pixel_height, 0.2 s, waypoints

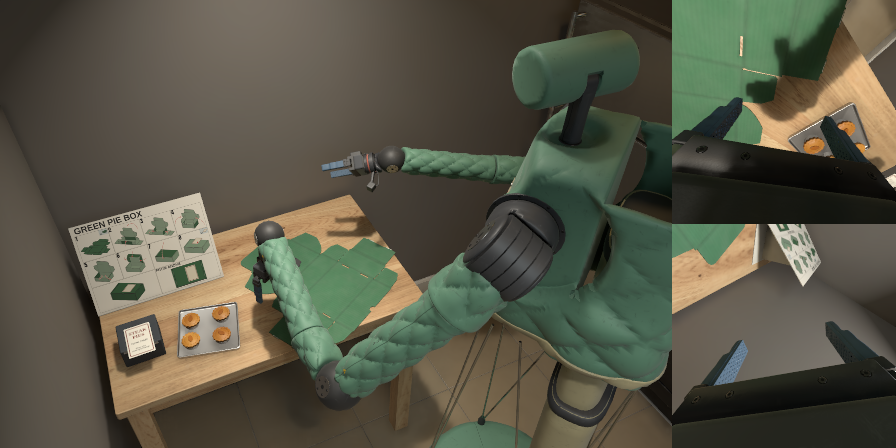R -56 1158 1582, -97 24 6, -21 -72 -66, 110. L -239 1350 1239, -5 100 -7, -60 -9 -80, 110. Base. Camera 1466, -2 66 75, 100 3 0

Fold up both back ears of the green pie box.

R324184267499494482500 L272287115 B500500500
